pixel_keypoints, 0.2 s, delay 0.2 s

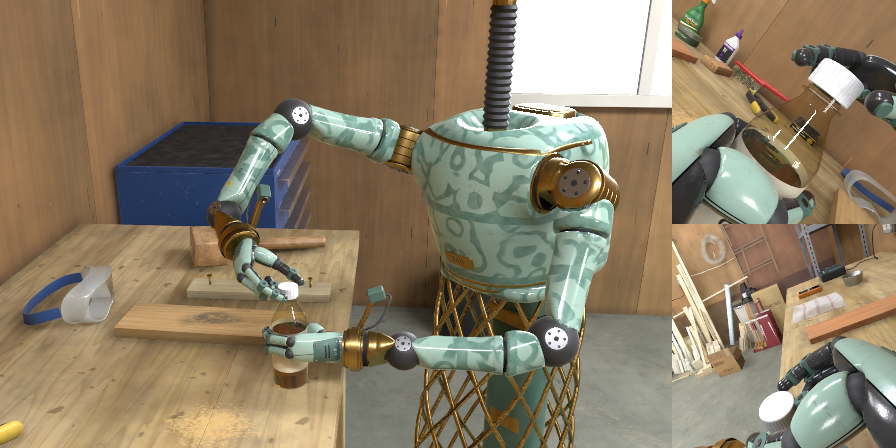R -70 95 1013, 85 49 -20, -40 34 -85, 28, tips 13 12 104, 13 67 106, 5 37 65. L -93 164 1062, -70 -18 69, 71 -21 67, 13, tips 17 -23 101, 17 -53 101, 3 -44 101. Camera 581, 0 -94 -33

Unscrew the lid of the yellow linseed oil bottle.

R398506501459582496442600505t500500500i500500500m500500498 L493699502444658497434665505t502467485i500516495m501508496
